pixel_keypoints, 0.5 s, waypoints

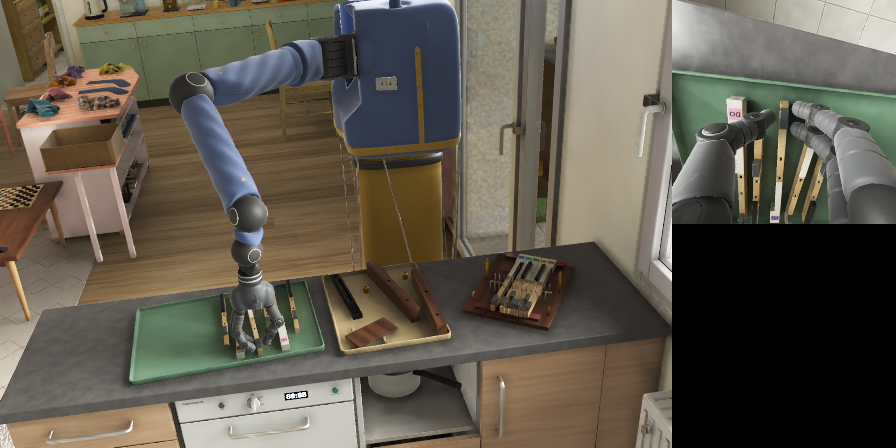R -202 300 1850, 5 89 44, -97 15 -19, 19, tips 0 -22 177, 15 20 178, -15 20 178. Base. Camera 1131, -8 -89 -45

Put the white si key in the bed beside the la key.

R417612500427669499416672500t500507500i500495500m500495500 B500500500
